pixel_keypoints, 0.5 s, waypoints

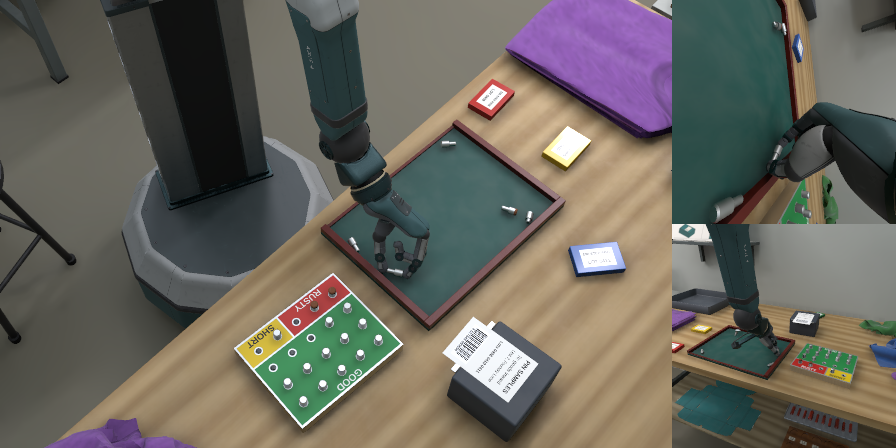R 99 71 1269, -13 87 47, 96 23 -16, 14, tips 15 25 125, 15 65 126, 6 43 72. Camera 1133, -1 -54 -84

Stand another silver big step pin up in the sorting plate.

R573458490547552491574563490t500494500i500508500m500500500
